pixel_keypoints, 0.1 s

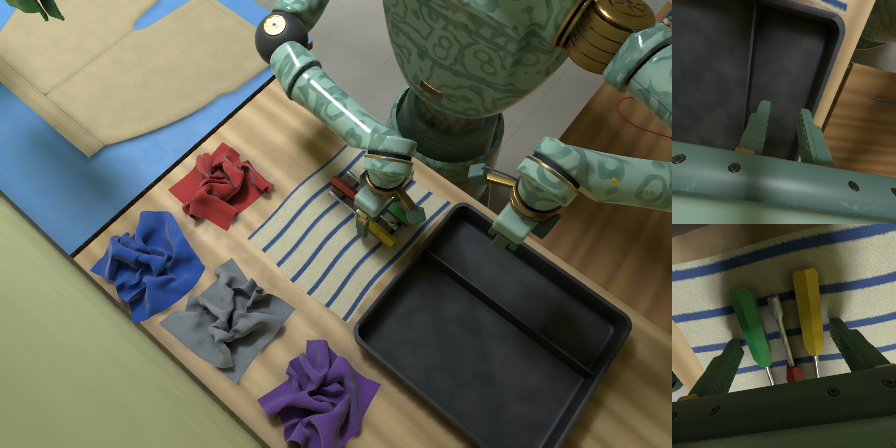R 85 -22 1011, 1 41 91, -66 68 -30, 94. L 278 18 854, 0 41 91, 65 -69 31, 30. Base. Camera 933, 1 -41 -91

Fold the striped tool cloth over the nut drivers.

R548438502561454502524513501 L693466500 B500500500
